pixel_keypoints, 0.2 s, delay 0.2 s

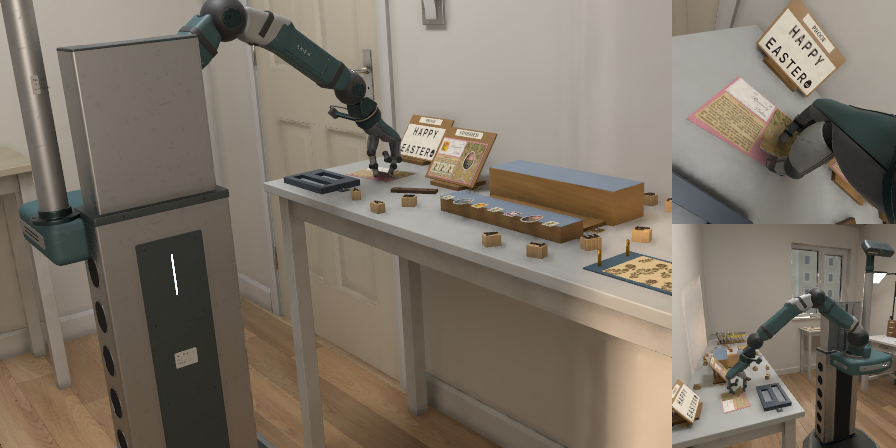R 121 -132 2065, 0 98 21, 83 -12 54, 17, tips 16 23 124, 16 67 125, 7 44 74. Base. Camera 1283, -8 -96 -28

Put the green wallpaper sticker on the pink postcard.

R544351498535424496553421500t499491500i499518501m500500500 B500500500
